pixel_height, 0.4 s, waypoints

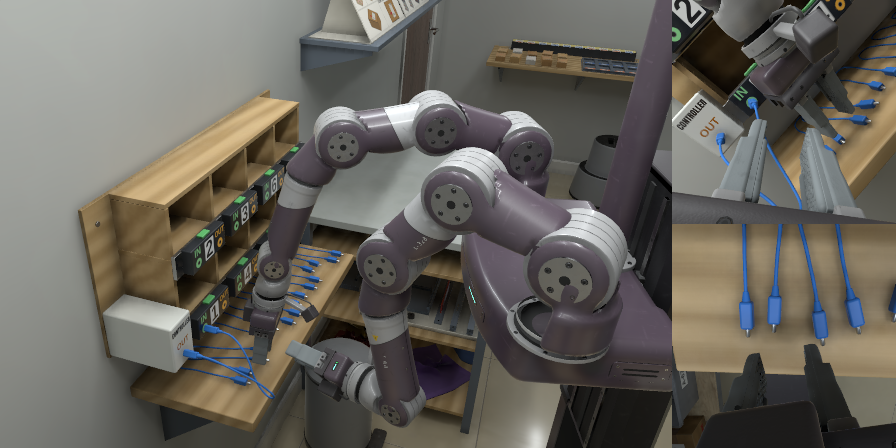R -126 840 967, -13 99 -2, 13 4 99, 34. L -45 757 869, -80 8 60, 40 81 42, 30. Base. Camera 902, 2 48 88, 100 -3 0

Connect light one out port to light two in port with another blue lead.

R260353063502500484500 L298352145
